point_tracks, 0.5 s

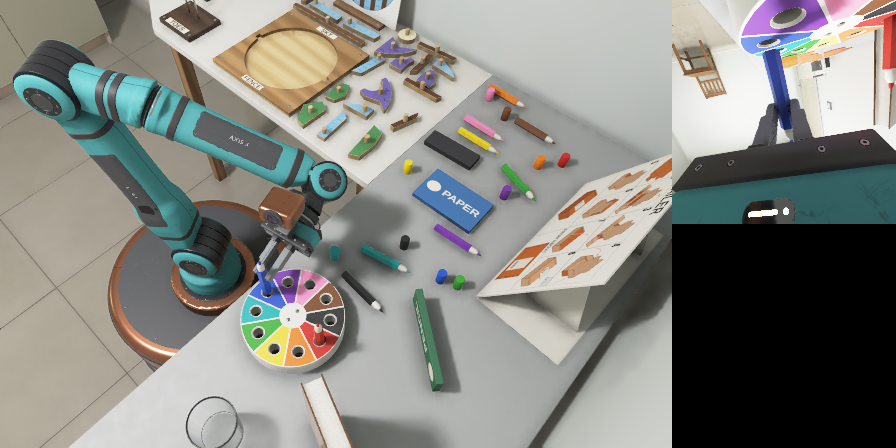R -143 96 1016, -53 82 -23, 84 46 -30, 19. Base. Camera 1027, -1 -54 -84
0: (296.5, 222.2, 1.044)
1: (256.2, 266.2, 1.022)
2: (271.7, 275.6, 1.010)
base: (0.000, 0.000, 0.000)

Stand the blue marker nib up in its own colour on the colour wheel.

0: (297.4, 229.9, 1.069)
1: (259.4, 273.7, 1.046)
2: (272.2, 281.5, 1.037)
